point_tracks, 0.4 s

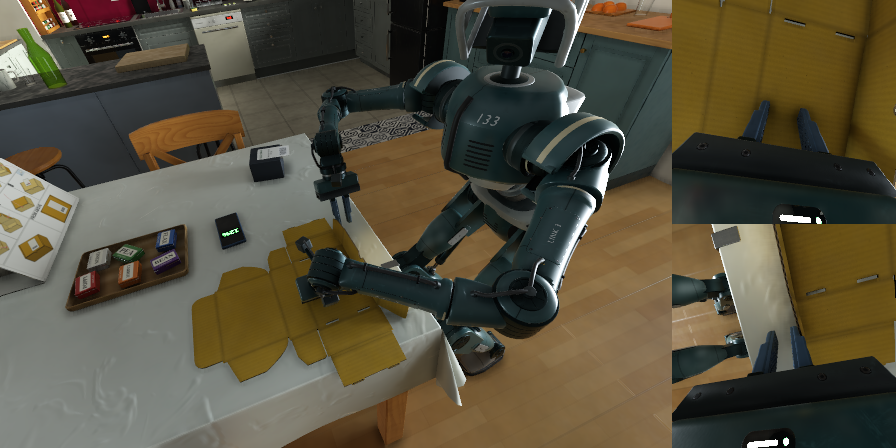R 21 -13 901, 20 91 37, -93 29 -21, 19. L -32 157 761, -8 37 92, 94 -28 20, 40. Base. Camera 1392, -9 -75 -66
0: (334.0, 176.3, 0.857)
1: (349.2, 216.3, 0.905)
2: (336.0, 220.3, 0.897)
10: (324.2, 279.5, 0.650)
11: (333.4, 286.4, 0.767)
12: (309.1, 294.7, 0.755)
base: (0.000, 0.000, 0.000)

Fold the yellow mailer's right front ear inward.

0: (328.5, 182.0, 0.842)
1: (349.4, 220.8, 0.893)
2: (325.7, 228.1, 0.878)
10: (325.9, 283.9, 0.663)
11: (335.7, 290.5, 0.780)
12: (311.5, 298.8, 0.768)
